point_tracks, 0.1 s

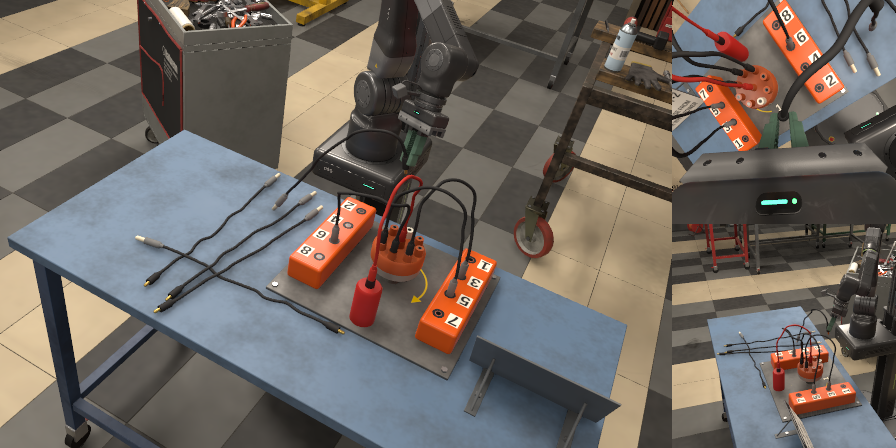R 165 -147 1465, -29 89 34, -52 -45 72, 14. Base. Camera 1028, 14 -77 -62
0: (426.1, 107.2, 1.423)
1: (412.5, 160.8, 1.452)
2: (403.4, 155.0, 1.477)
base: (0.000, 0.000, 0.000)

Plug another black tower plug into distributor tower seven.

0: (435.3, 127.1, 1.444)
1: (417.5, 177.9, 1.473)
2: (410.7, 174.2, 1.484)
